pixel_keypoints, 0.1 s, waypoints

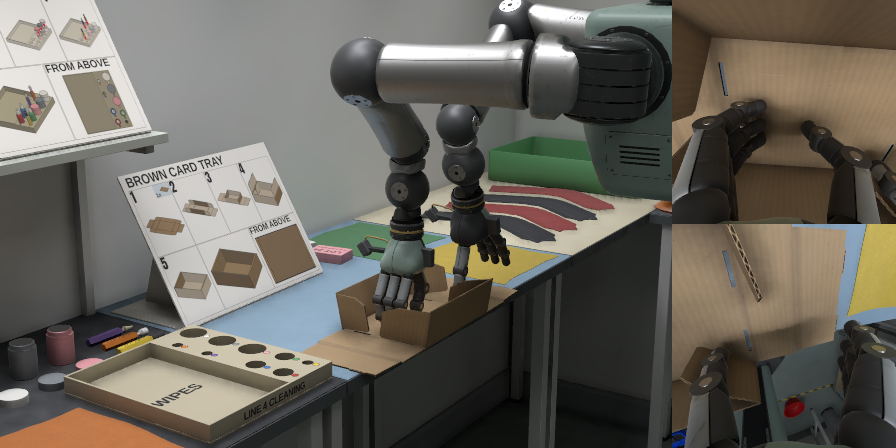R 267 97 1988, 17 87 46, 56 -47 69, 126, tips 0 -76 145, 23 74 146, 0 74 147, -23 74 147. L 124 165 1870, 0 97 23, 59 -18 79, 40, tips 0 29 145, 23 -28 147, 0 -28 146, -23 -28 147. Base. Camera 646, -1 -97 -25

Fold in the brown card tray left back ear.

R631489507621601507656544506t500499500i500500500m500499500r500501500 L569545502578637502558650499t500507502i500499500m500499500r500499500 B500500500
